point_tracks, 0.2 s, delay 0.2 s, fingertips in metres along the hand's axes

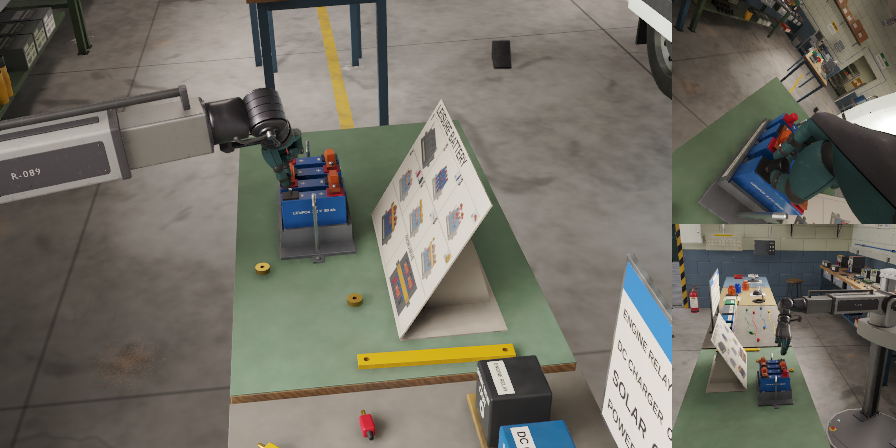R -104 -94 1623, 23 79 57, -10 -57 82, 13, tips 14 32 122, 23 58 122, 6 62 123, -8 28 66, -17 31 57. Base. Camera 949, -5 -84 -54
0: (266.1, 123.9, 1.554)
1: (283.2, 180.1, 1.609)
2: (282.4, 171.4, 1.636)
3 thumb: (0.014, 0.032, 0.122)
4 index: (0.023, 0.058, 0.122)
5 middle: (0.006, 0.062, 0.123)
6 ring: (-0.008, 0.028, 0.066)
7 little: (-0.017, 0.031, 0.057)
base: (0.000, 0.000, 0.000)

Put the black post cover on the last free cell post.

0: (266.4, 125.1, 1.556)
1: (283.8, 179.3, 1.617)
2: (283.3, 174.0, 1.633)
3 thumb: (0.016, 0.048, 0.117)
4 index: (0.022, 0.052, 0.121)
5 middle: (0.006, 0.054, 0.120)
6 ring: (-0.008, 0.028, 0.064)
